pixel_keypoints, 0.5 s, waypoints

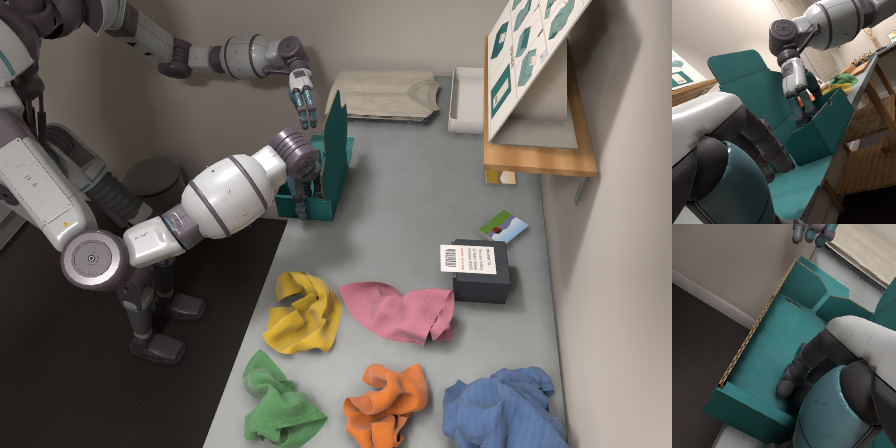R -76 -49 1318, 4 79 61, 24 -60 77, 50, tips 22 23 153, 30 93 155, 6 93 154. L -91 -307 1547, 19 96 18, -19 -14 97, 50, tips 22 -23 153, 30 -94 155, 6 -93 154. Base. Camera 1728, -7 -70 -71

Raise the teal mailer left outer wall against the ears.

R466411500466481502474460498t500501500m500500500 L461290508469351501471348507t500500500i500500500m500500500 B500500500
